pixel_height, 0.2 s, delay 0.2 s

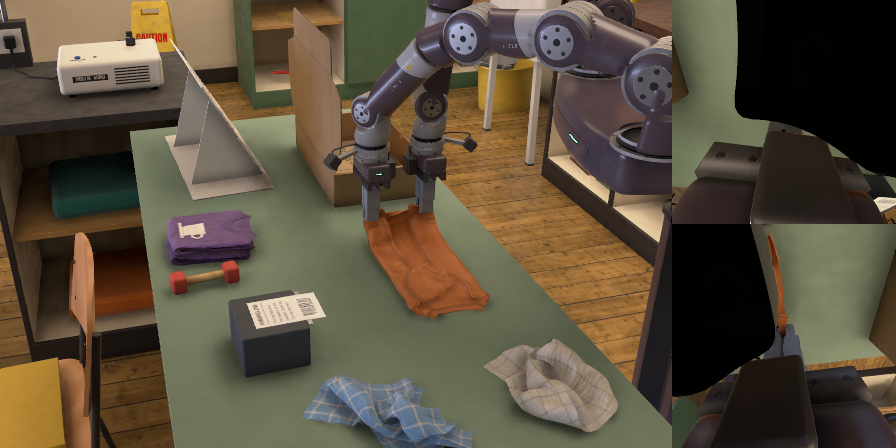R 176 752 1514, 0 100 -1, -28 0 96, 7. L 64 752 1476, 0 100 -1, 28 -1 -96, 3. Base. Camera 815, 0 47 89, 100 1 0

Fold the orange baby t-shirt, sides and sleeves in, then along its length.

R428190103500500499501 L374199103500500500497 B500500500
